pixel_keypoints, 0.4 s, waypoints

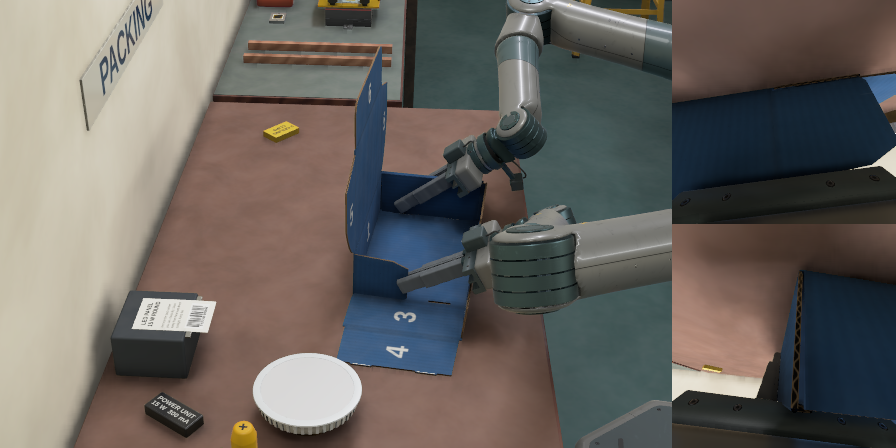R 126 -42 1940, -77 45 46, -19 52 -83, 14. L 116 96 1705, -85 32 41, -20 53 -82, 2. Base. Camera 1041, 0 -84 -54

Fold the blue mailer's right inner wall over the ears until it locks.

R619423501567463500566475503 L634556501567592502568583500 B500500500
